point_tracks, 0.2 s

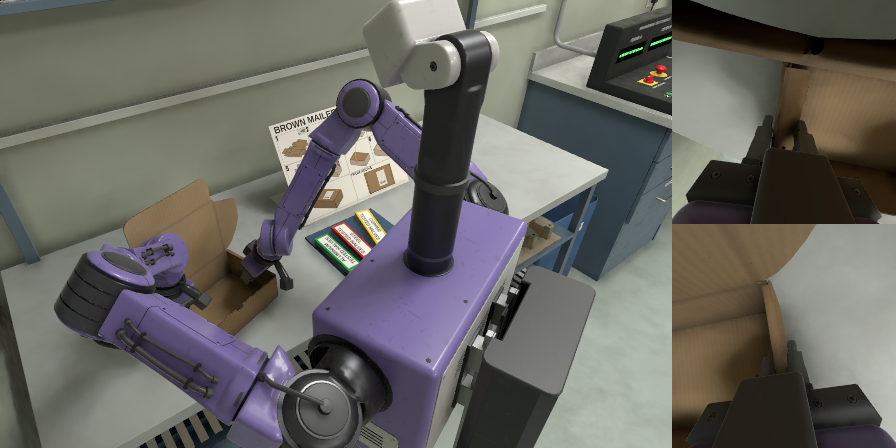R -216 130 1196, -43 48 76, 59 -49 64, 13. L -344 235 1028, -5 83 55, 60 -42 68, 32. Base. Camera 856, -1 -79 -61
0: (263.8, 254.0, 1.104)
1: (244.2, 278.5, 1.185)
2: (253.6, 271.1, 1.207)
10: (168.3, 289.6, 0.962)
11: (186.0, 324.7, 1.046)
12: (166.0, 338.5, 1.011)
base: (0.000, 0.000, 0.000)

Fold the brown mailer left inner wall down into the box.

0: (263.8, 256.8, 1.109)
1: (245.6, 278.7, 1.194)
2: (251.3, 274.2, 1.207)
10: (169.8, 289.1, 0.968)
11: (183.9, 327.0, 1.046)
12: (163.9, 339.3, 1.009)
